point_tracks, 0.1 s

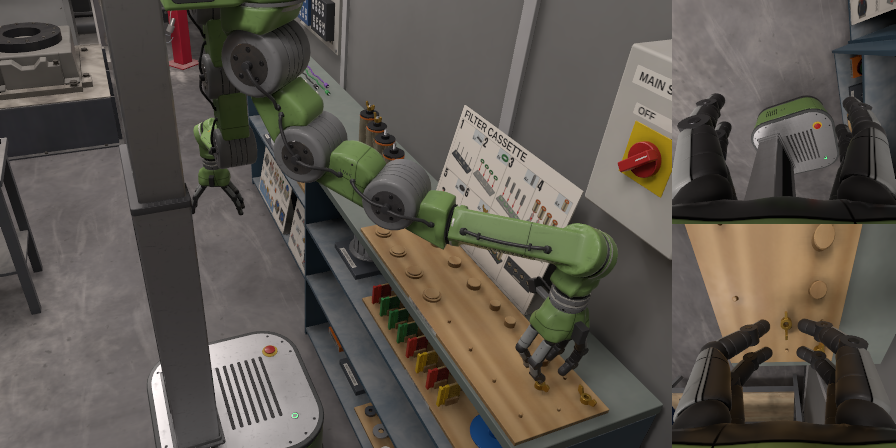R 372 251 1051, -3 82 57, 93 -18 31, 30, tips 18 -23 147, 18 23 146, -18 23 146, -18 -23 147. L -368 -51 1842, -3 82 57, 100 3 1, 126, tips 18 74 147, 18 -74 147, -18 -74 147, -18 74 147. Base. Camera 1622, 3 -82 -57
0: (561.8, 314.4, 0.983)
1: (533.2, 367.8, 1.043)
2: (556.4, 360.8, 1.059)
3: (0.018, -0.023, 0.147)
4: (0.018, 0.023, 0.146)
5: (-0.018, 0.023, 0.146)
6: (-0.018, -0.023, 0.147)
10: (213.1, 173.0, 1.774)
11: (240.1, 207.2, 1.843)
12: (193.0, 206.0, 1.841)
13: (0.018, 0.074, 0.147)
14: (0.018, -0.074, 0.147)
15: (-0.018, -0.074, 0.147)
16: (-0.018, 0.074, 0.147)
base: (0.000, 0.000, 0.000)

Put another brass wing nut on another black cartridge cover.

0: (561.4, 316.9, 0.987)
1: (534.2, 369.6, 1.048)
2: (554.9, 363.2, 1.062)
3: (0.018, -0.019, 0.147)
4: (0.018, 0.019, 0.146)
5: (-0.018, 0.019, 0.146)
6: (-0.018, -0.019, 0.147)
10: (213.1, 173.0, 1.775)
11: (240.0, 207.2, 1.843)
12: (193.0, 206.0, 1.842)
